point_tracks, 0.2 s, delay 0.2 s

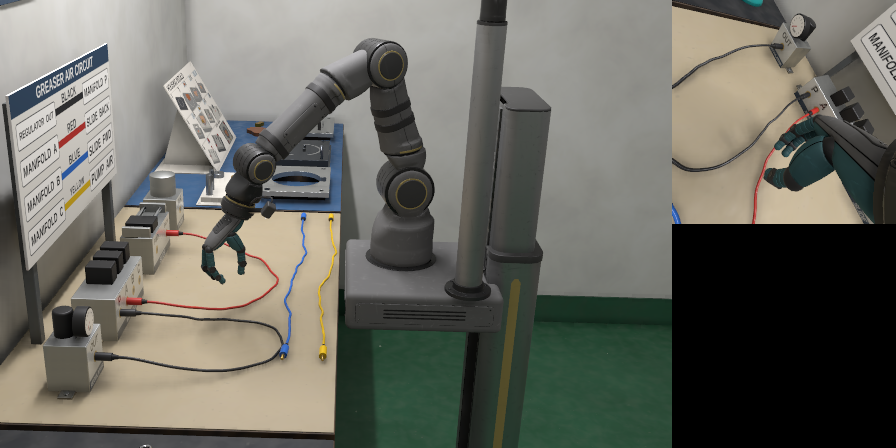R -201 93 1548, 23 87 43, -92 34 -20, 26, tips 13 20 104, 20 58 106, 5 59 105. Base. Camera 1558, 3 -93 -35
0: (210.8, 216.7, 1.497)
1: (240.8, 267.9, 1.553)
2: (217.7, 276.4, 1.543)
3: (0.013, 0.020, 0.104)
4: (0.020, 0.058, 0.106)
5: (0.005, 0.059, 0.105)
base: (0.000, 0.000, 0.000)

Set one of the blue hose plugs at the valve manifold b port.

0: (247.9, 228.2, 1.447)
1: (268.8, 287.6, 1.491)
2: (243.6, 291.1, 1.487)
3: (0.013, 0.021, 0.105)
5: (0.005, 0.060, 0.105)
